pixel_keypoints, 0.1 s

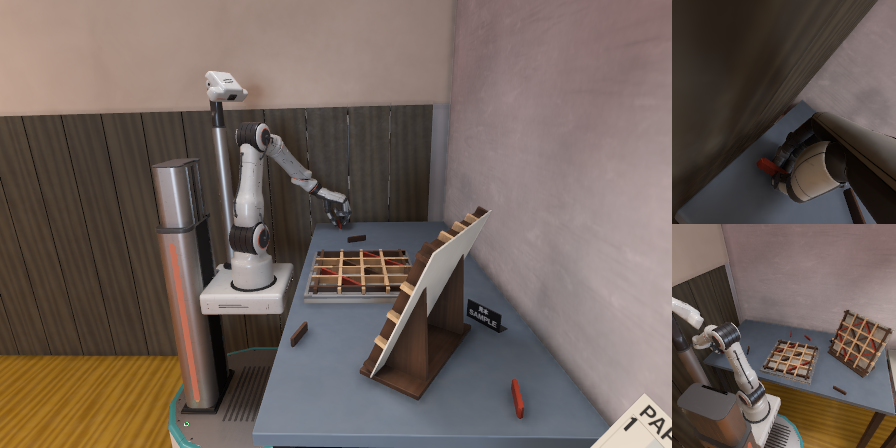R 15 -11 1830, 18 93 31, 97 -23 11, 8, tips 22 50 177, 34 79 178, 9 80 178, -14 58 94, -30 56 85. Base. Camera 554, -3 -96 -29

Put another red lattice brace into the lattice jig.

R498460500500495500504494499t501519494i498491497m500492496r500500496l501500496
